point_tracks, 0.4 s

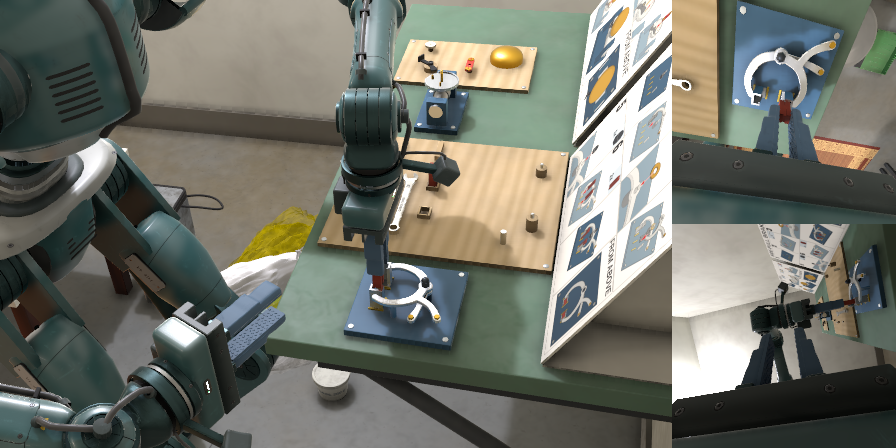R -66 82 927, 64 -53 55, 8 76 64, 25. L 51 44 1163, 7 77 63, -27 62 -73, 12. Base. Camera 1641, -8 -77 -64
0: (177.7, 383.0, 0.861)
1: (264.4, 289.6, 0.913)
2: (270.2, 322.3, 0.942)
10: (371.9, 180.5, 1.087)
11: (373.5, 267.4, 1.151)
12: (379.7, 250.3, 1.175)
base: (0.000, 0.000, 0.000)

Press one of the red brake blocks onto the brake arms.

0: (177.4, 382.9, 0.861)
1: (264.1, 289.5, 0.913)
2: (269.9, 322.2, 0.942)
10: (372.2, 187.7, 1.094)
11: (374.9, 270.4, 1.162)
12: (378.7, 259.8, 1.177)
